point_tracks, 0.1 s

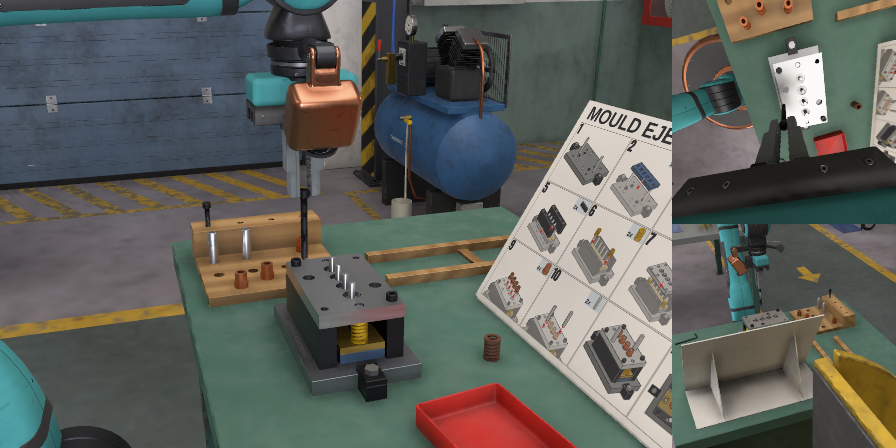R -36 -44 789, 1 94 35, 96 -11 28, 11. Camera 431, -1 -94 -34
0: (300.2, 73.1, 0.748)
1: (288.7, 184.5, 0.785)
2: (316.3, 181.9, 0.794)

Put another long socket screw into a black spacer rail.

0: (315.6, 86.9, 0.709)
1: (308.3, 203.4, 0.746)
2: (327.1, 201.5, 0.752)
